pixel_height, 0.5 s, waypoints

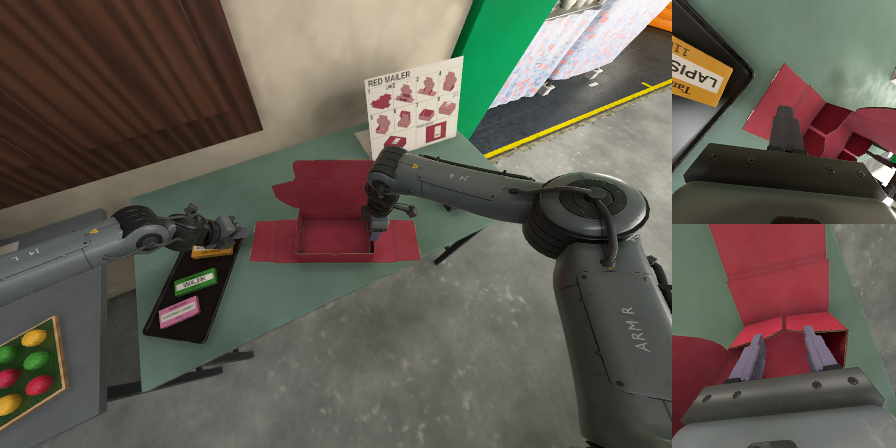R 117 651 331, 0 100 0, 0 0 -100, 54. L -287 645 313, 30 86 42, 79 -47 40, 0. Base. Head 0 62. Camera 738, 0 88 47, 100 0 0

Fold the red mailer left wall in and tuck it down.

R375229080499499500501 L237236049513540503500 B500500500
